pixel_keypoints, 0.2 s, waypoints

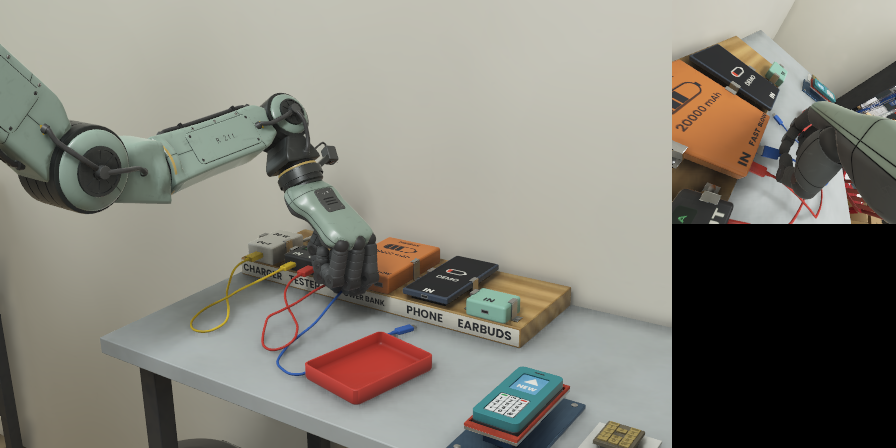R 7 101 1272, -4 95 31, 70 24 -67, 0, tips 19 47 130, 27 62 131, 8 53 81, -13 50 72. Base. Camera 543, -3 -95 -32

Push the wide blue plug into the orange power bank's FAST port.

R509484502500599502510606502t503506497i499495497m500500500r500500500 B500500500
